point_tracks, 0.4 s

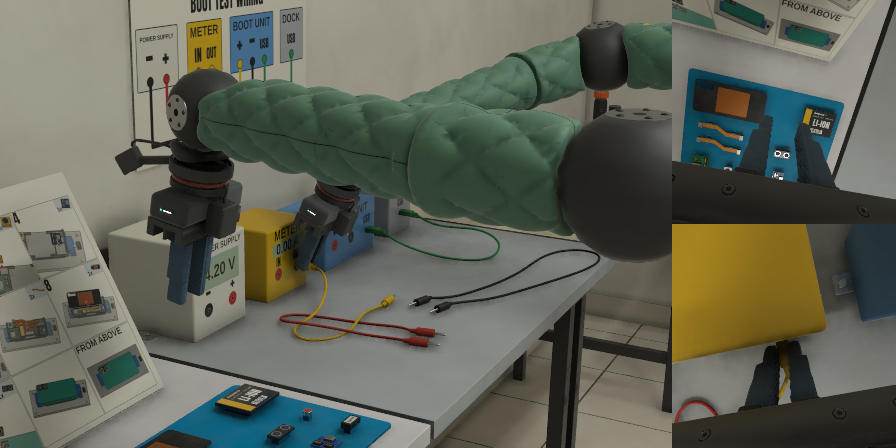R -47 58 1777, -36 82 44, 48 -24 84, 11. L -168 71 1258, -16 92 35, 48 -24 84, 24. Base. Camera 1349, 1 -96 -27
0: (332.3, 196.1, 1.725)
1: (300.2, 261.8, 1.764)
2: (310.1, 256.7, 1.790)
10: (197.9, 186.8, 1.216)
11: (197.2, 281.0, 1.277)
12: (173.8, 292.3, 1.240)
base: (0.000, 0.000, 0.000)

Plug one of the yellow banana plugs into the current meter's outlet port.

0: (329.3, 195.5, 1.728)
1: (298.3, 259.8, 1.772)
2: (304.7, 256.6, 1.789)
10: (197.7, 187.0, 1.216)
11: (197.2, 281.1, 1.277)
12: (173.6, 292.6, 1.240)
